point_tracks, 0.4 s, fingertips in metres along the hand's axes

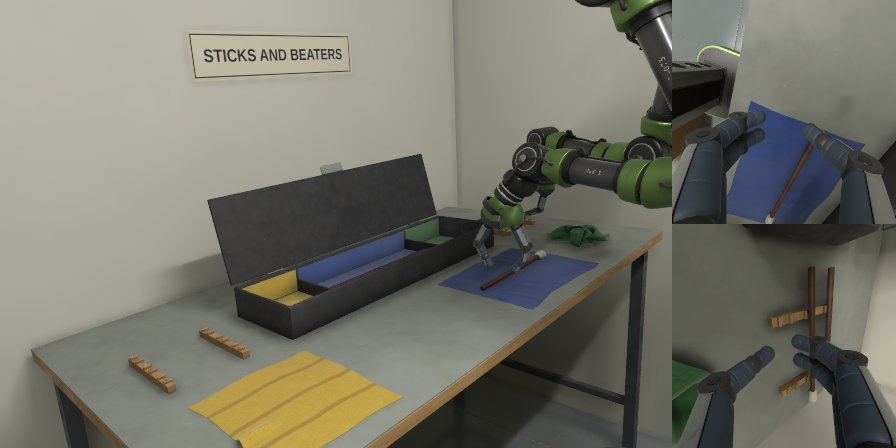R 595 -47 1716, -33 72 61, -60 -66 45, 19, tips 0 -19 146, 12 17 147, -12 17 147. L 369 87 1183, 8 97 24, -85 -5 52, 40, tips 0 29 145, 12 -28 146, -12 -28 147. Base. Camera 1295, -8 -97 -24
0: (541.4, 179.6, 1.643)
1: (524.8, 212.3, 1.707)
2: (515.7, 204.6, 1.725)
3 thumb: (0.000, -0.019, 0.146)
4 index: (0.012, 0.017, 0.147)
5 middle: (-0.012, 0.017, 0.147)
10: (501.2, 209.6, 1.154)
11: (488.2, 261.2, 1.198)
12: (515.7, 263.7, 1.167)
13 thumb: (0.000, 0.029, 0.145)
14 index: (0.012, -0.028, 0.146)
15 middle: (-0.012, -0.028, 0.147)
base: (0.000, 0.000, 0.000)

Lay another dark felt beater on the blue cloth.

0: (531.8, 178.0, 1.726)
1: (516.6, 209.4, 1.790)
2: (507.9, 202.1, 1.807)
10: (501.2, 209.7, 1.155)
11: (488.3, 261.2, 1.198)
12: (515.6, 263.7, 1.167)
14 index: (0.012, -0.028, 0.147)
